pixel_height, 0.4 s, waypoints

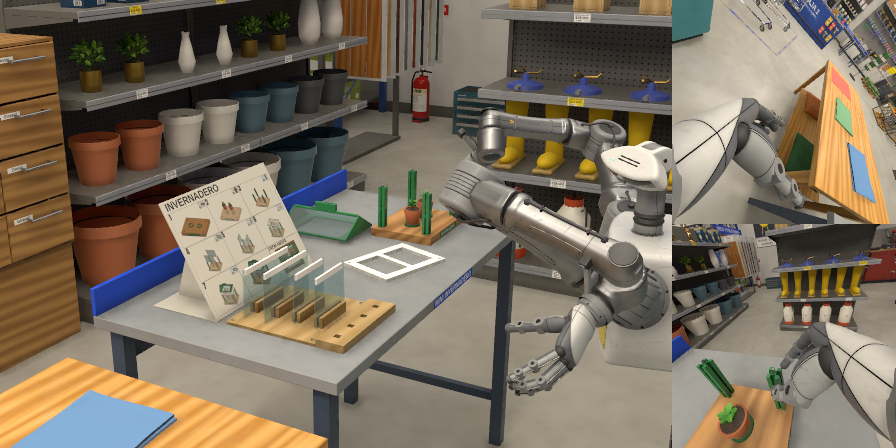R 364 723 2546, -53 76 37, 55 -2 83, 17, tips 15 28 134, 16 74 135, 7 47 74, -11 44 68. L 304 708 1384, -90 36 25, 8 -43 90, 104, tips 9 10 133, 25 -112 135, 6 -113 135, -11 -113 131. Base. Camera 865, 0 32 95, 100 1 0

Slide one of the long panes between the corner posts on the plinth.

R463161193500500500499t500500500i500500500m500500506r500499502 L512351157 B500500500
